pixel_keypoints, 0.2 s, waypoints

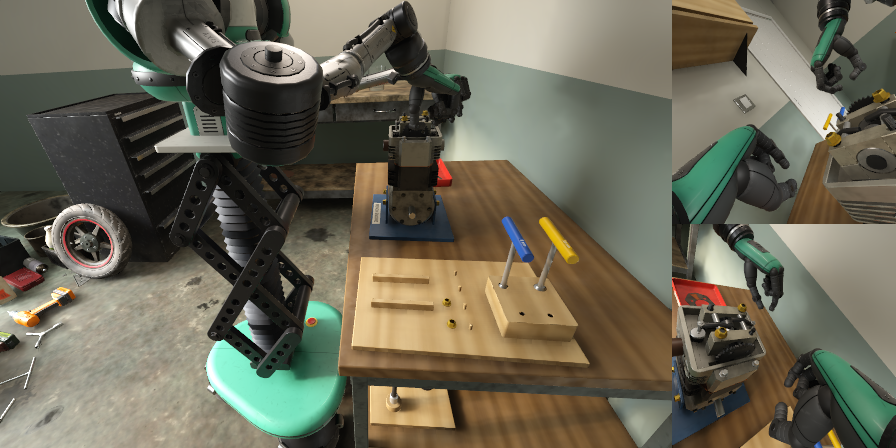R 199 -200 677, 10 85 52, 88 -32 35, 11, tips 17 28 106, 17 66 108, 7 43 74, -9 40 66, -21 39 60. L 314 -289 839, 30 95 -5, -27 14 95, 7, tips 15 -32 124, 15 -62 125, 6 -44 74, -10 -40 66, -22 -39 60. Base. Camera 1242, -6 -86 -51

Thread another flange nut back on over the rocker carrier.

R605333452594427451606418463t500500500i500500500m500500500l500501499 L603272498615337495619332503t500500500i500500500m500500499r500500500l501500500 B500500500
